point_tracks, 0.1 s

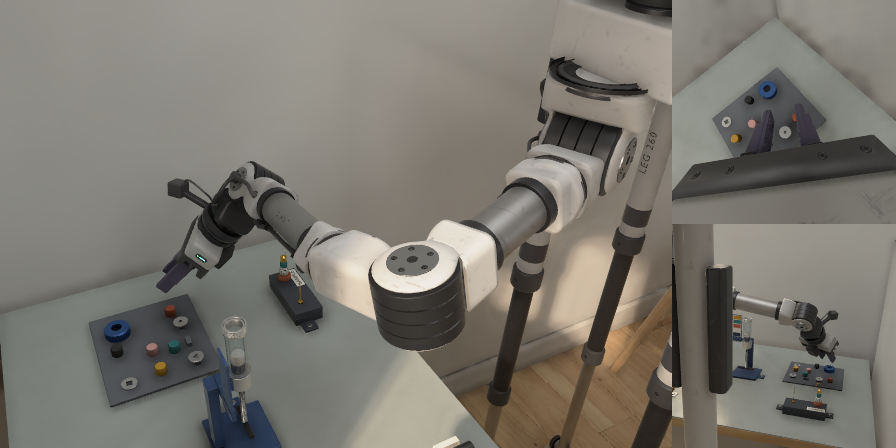R -268 84 1013, -68 60 41, 3 -54 84, 30. Base. Camera 724, 0 -84 -55
0: (213.1, 230.6, 0.964)
1: (163.9, 285.3, 0.992)
2: (171.7, 266.2, 1.035)
base: (0.000, 0.000, 0.000)

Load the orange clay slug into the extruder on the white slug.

0: (210.3, 244.0, 0.990)
1: (162.7, 295.5, 1.021)
2: (171.7, 276.4, 1.063)
